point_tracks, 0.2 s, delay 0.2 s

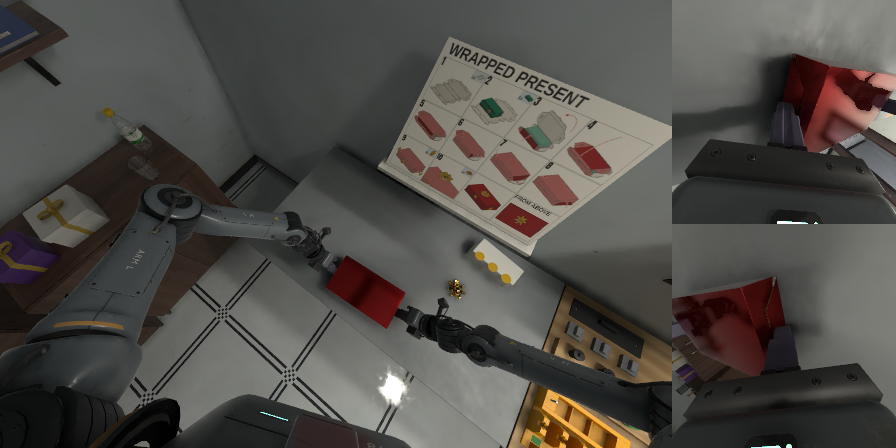R 216 309 805, -44 6 90, 71 63 31, 0. L -10 171 862, 43 59 68, 72 24 -66, 0. Base. Camera 891, 0 -38 -92
0: (424.3, 323.5, 0.697)
1: (395.4, 310.7, 0.802)
2: (399.0, 313.6, 0.808)
10: (316.4, 253.0, 0.780)
11: (334.1, 270.0, 0.855)
12: (330.3, 268.1, 0.868)
base: (0.000, 0.000, 0.000)

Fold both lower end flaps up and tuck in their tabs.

0: (428.7, 326.2, 0.693)
1: (398.8, 312.7, 0.798)
2: (402.4, 315.7, 0.804)
10: (313.1, 250.8, 0.782)
11: (331.3, 268.2, 0.856)
12: (327.6, 266.3, 0.869)
